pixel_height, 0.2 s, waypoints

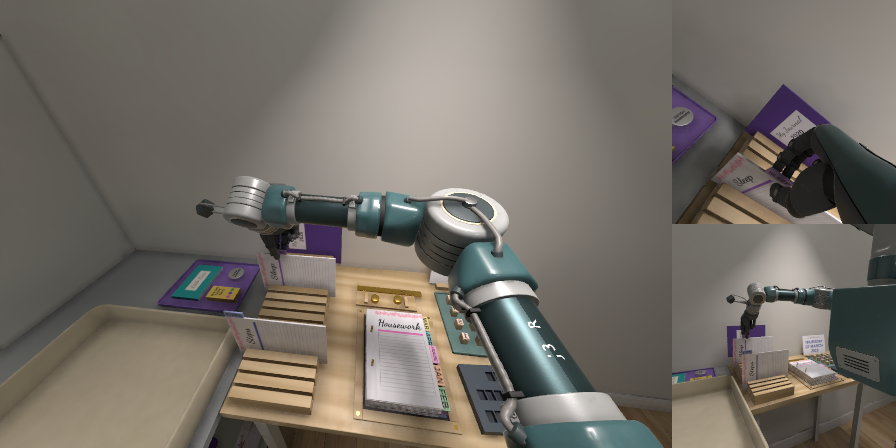R -147 371 440, 0 100 1, 11 -1 99, 10, tips 15 34 124, 23 59 126, 6 59 126, -10 40 66, -21 39 59. Base. Camera 580, 0 55 84, 100 0 0

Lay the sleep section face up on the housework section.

R277251208500500500499t500501500i500499500m500499500r500500500l500500500
